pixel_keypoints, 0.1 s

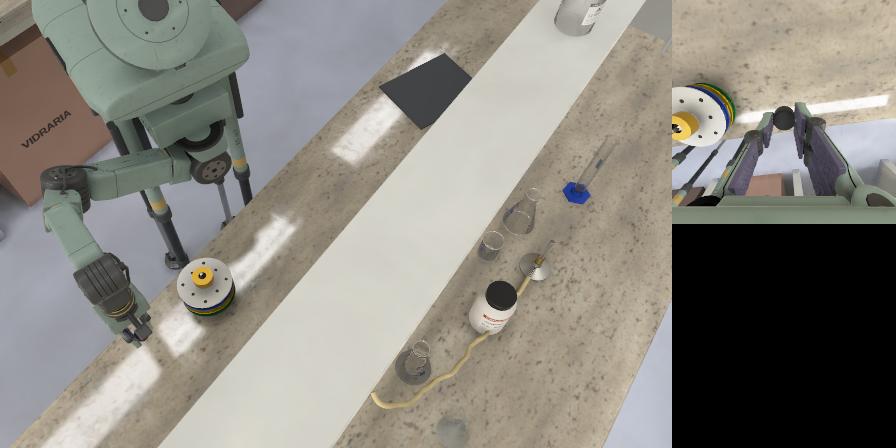R -414 225 1209, -2 52 85, -71 59 -38, 26. Base. Camera 2219, 2 -52 -86

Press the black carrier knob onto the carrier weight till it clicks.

R313602516336629513320642518 B500500500
